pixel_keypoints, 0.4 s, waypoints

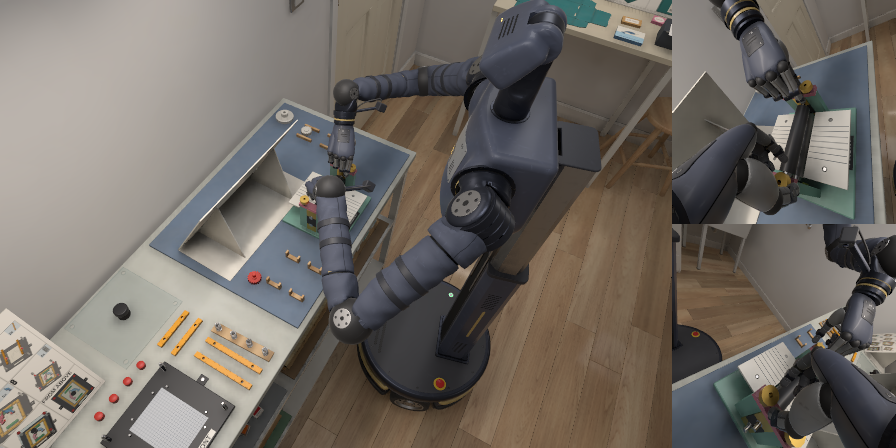R 31 -168 1398, -3 57 82, -7 82 -57, 17, tips 15 24 124, 15 70 125, 6 43 74, -10 40 66, -22 40 59. L -27 -54 1314, -4 57 82, 19 81 -56, 17, tips 15 -25 124, 15 -70 125, 6 -43 74, -10 -40 66, -22 -39 60. Base. Camera 1194, 4 -57 -82

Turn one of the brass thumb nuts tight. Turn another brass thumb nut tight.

R518371502516408500515419504t501501500i500499500m500500500r500500500l500500500 L484433496484480498483468494t500499499i500501500m500500500r500500500l500500500
